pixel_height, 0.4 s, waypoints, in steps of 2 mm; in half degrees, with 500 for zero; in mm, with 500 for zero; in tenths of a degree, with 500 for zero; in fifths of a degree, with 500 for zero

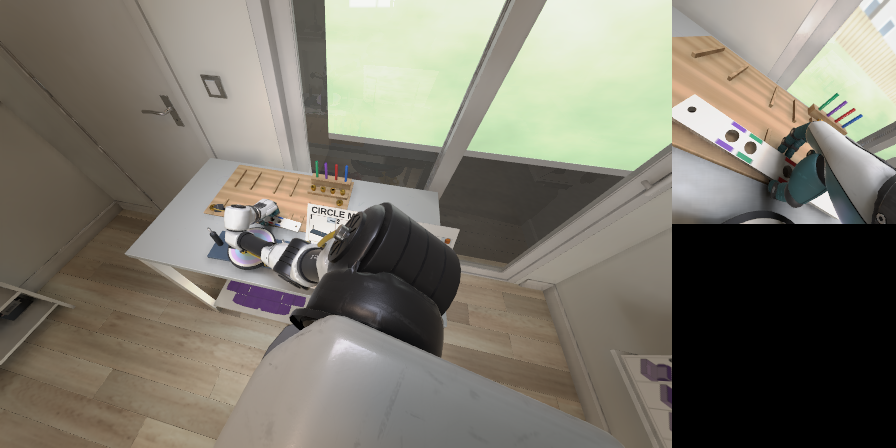R -274 720 570, 6 98 17, 34 -18 92, 40, tips 15 19 124, 23 74 125, 6 73 125, -10 40 66, -22 39 60. Base. Head -67 53. Camera 1549, 0 80 60, 100 0 0

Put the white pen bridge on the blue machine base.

R268217415500500500499t500499500i500495501m500500500r500500500l500500500 B500500500 E500500
